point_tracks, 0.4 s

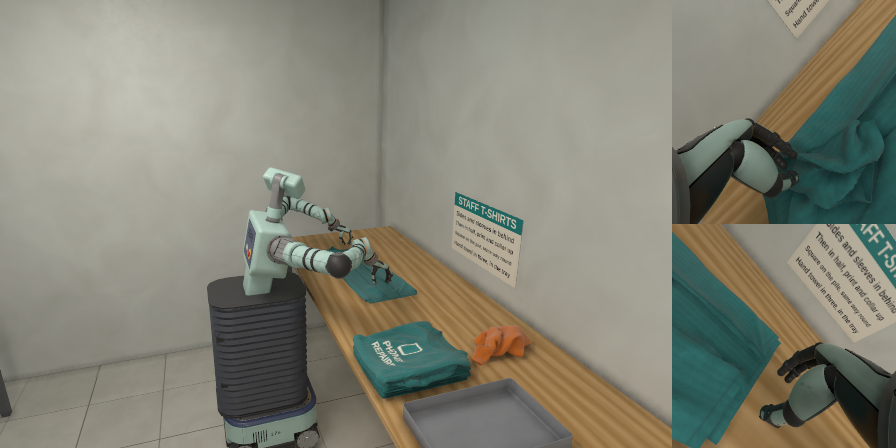R 198 252 1990, 1 95 31, 96 -10 28, 42, tips 12 12 105, 18 66 105, 3 67 105. L 60 104 2473, 12 93 34, -95 21 -24, 11, tips 10 -27 103, 21 -51 107, 2 -50 106. Base. Camera 960, -1 -95 -31
0: (380.5, 254.9, 1.953)
1: (373.4, 281.2, 1.982)
2: (386.4, 279.3, 1.998)
3: (0.012, 0.012, 0.105)
4: (0.018, 0.066, 0.105)
5: (0.003, 0.067, 0.105)
10: (343.4, 221.4, 2.432)
11: (343.2, 242.5, 2.469)
12: (348.6, 241.3, 2.477)
13: (0.010, -0.027, 0.103)
14: (0.021, -0.051, 0.107)
15: (0.002, -0.050, 0.106)
base: (0.000, 0.000, 0.000)

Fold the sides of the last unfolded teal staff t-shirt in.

0: (380.5, 255.0, 1.953)
1: (373.5, 281.2, 1.982)
2: (386.4, 279.3, 1.998)
5: (0.003, 0.066, 0.105)
10: (342.3, 225.6, 2.435)
11: (340.3, 246.9, 2.469)
12: (348.2, 245.2, 2.480)
13: (0.012, -0.019, 0.104)
14: (0.018, -0.060, 0.106)
15: (0.003, -0.059, 0.106)
